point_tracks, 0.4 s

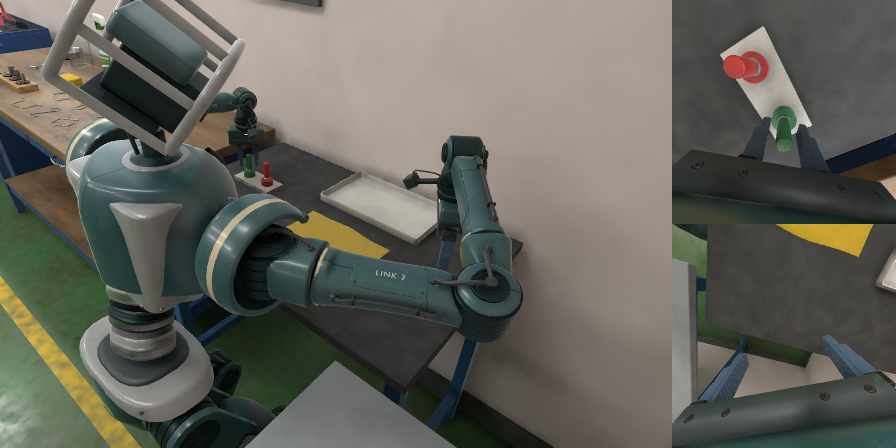R 218 47 887, -4 83 56, 18 -55 82, 104. L -284 -201 1412, -5 82 56, -99 5 -16, 36. Base. Camera 710, 4 -82 -57
0: (452.6, 195.3, 0.820)
1: (442.1, 264.7, 0.836)
2: (440.9, 229.0, 0.937)
10: (245.3, 126.5, 1.344)
11: (239.1, 161.7, 1.407)
12: (256.7, 161.2, 1.416)
base: (0.000, 0.000, 0.000)

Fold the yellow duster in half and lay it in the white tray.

0: (427.6, 200.5, 0.856)
1: (415.8, 259.8, 0.891)
2: (421.3, 238.3, 0.955)
10: (247.7, 111.7, 1.280)
11: (237.0, 149.9, 1.338)
12: (263.0, 148.3, 1.357)
